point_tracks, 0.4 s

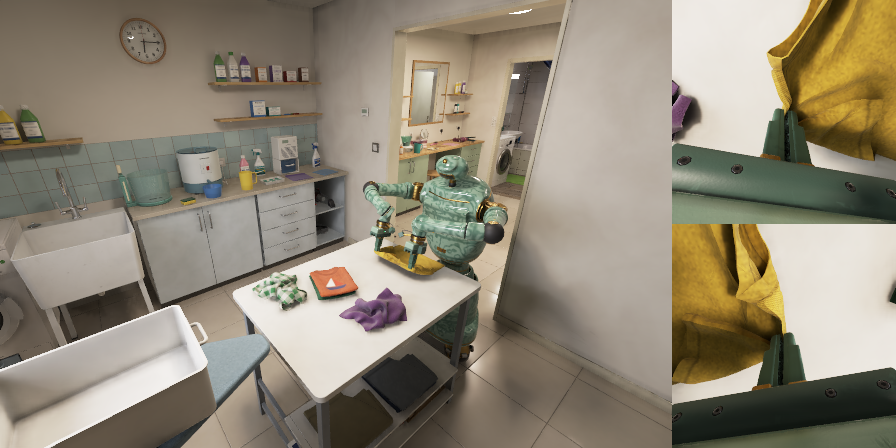R 217 130 1621, -18 95 26, -77 3 -64, 2. L 356 199 1459, -16 96 25, 77 -3 64, 2. Base. Camera 1637, -2 -92 -40
0: (381.2, 226.2, 1.590)
1: (377.7, 247.7, 1.628)
2: (374.8, 248.0, 1.614)
10: (416.0, 241.3, 1.429)
11: (411.7, 264.9, 1.466)
12: (408.8, 265.4, 1.452)
base: (0.000, 0.000, 0.000)

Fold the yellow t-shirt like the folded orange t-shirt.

0: (373.5, 232.6, 1.568)
1: (369.1, 254.4, 1.601)
2: (366.1, 254.6, 1.587)
10: (408.2, 248.7, 1.407)
11: (402.9, 272.7, 1.440)
12: (400.0, 273.2, 1.425)
